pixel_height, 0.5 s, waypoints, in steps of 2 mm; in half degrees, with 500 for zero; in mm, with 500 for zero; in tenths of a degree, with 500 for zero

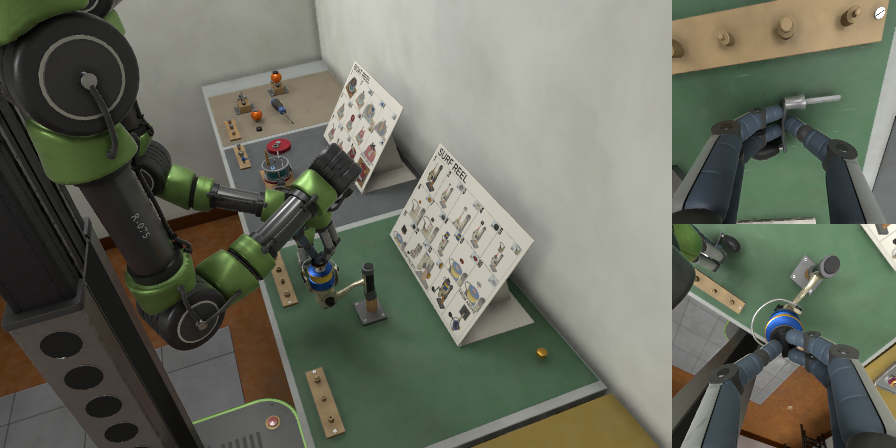R -113 713 797, 0 100 0, 87 0 -50, 4, tips 0 -11 145, 12 11 146, -12 11 146. L -166 923 1001, 1 100 -1, -8 1 100, 1, tips 0 9 145, 12 -10 147, -12 -9 147. Base. Camera 1725, -6 62 78, 99 10 0

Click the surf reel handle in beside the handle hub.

R318257500500500500496t500507498i500494498m500494497 L307252418500500500499t500492496i500508496m500508496 B500500500
